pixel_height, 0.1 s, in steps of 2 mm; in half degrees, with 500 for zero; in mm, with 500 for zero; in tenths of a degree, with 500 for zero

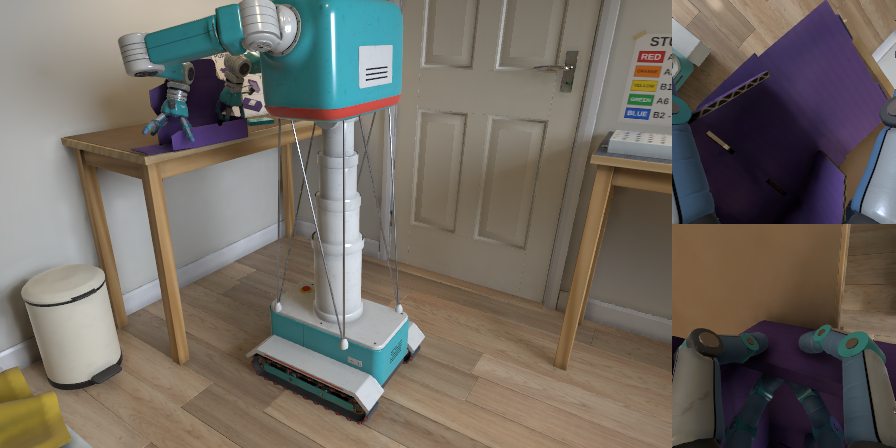R -392 281 1659, -31 92 26, 6 29 -95, 21, tips 0 -26 120, 25 0 121, 0 8 115, -6 0 115. L -526 305 1445, -18 95 -25, -54 -31 -78, 126, tips 0 93 109, 98 0 106, 0 -100 105, -95 0 109. Base. Camera 1133, 0 38 92, 100 0 0

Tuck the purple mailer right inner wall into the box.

R227120426501501499479t500518491i466500476m500476478r526500475 L169142410497500502500t500500500i498500502m500508508r498500498 B500500500
